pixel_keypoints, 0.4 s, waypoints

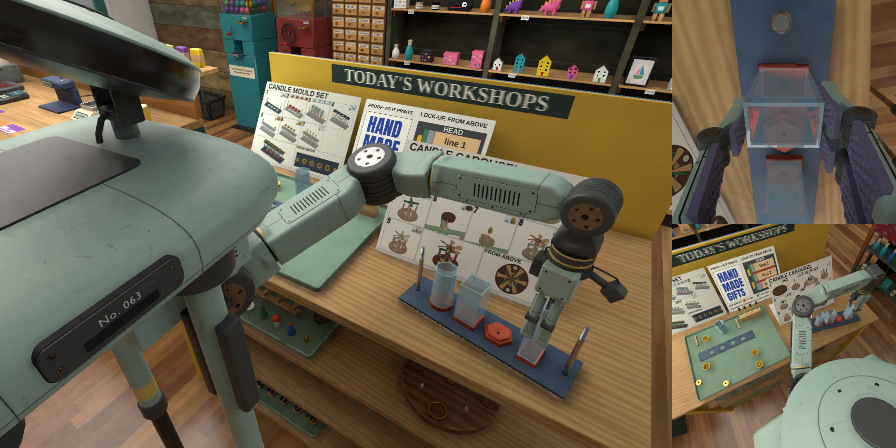R 372 178 704, 1 83 56, -70 41 -58, 49. Base. Camera 652, -2 -83 -56

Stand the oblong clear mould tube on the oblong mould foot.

R725570499714625507695666491
